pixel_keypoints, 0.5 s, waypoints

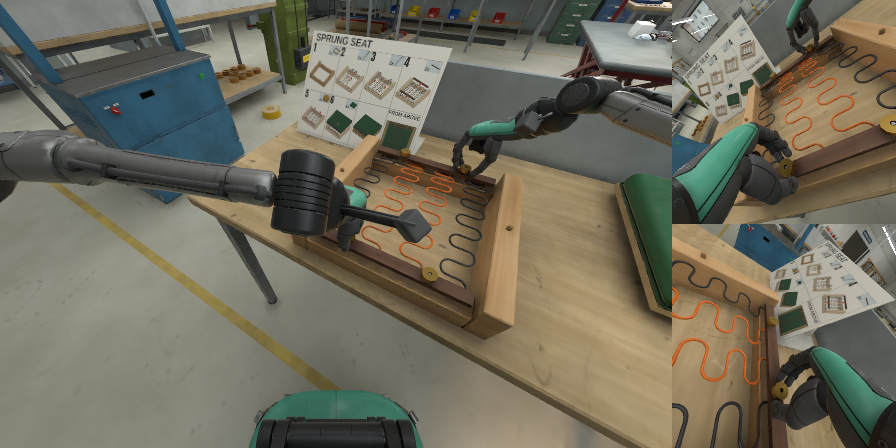R 320 -140 548, -1 62 78, -52 -67 53, 28, tips 15 25 124, 23 68 125, 6 68 125, -10 40 63, -22 40 57. L 24 22 412, 2 62 78, -34 74 -58, 28, tips 15 -25 125, 24 -68 125, 6 -68 126, -10 -40 66, -21 -39 59. Base. Head 0 38. Camera 414, 0 -64 -77

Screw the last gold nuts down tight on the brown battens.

R657340503637415517620410486t500500500i500499500m500500500r500500503l501499502 L517442500517529505509502498t500500500i500501500m500500500r500500501l500500500 B500500500
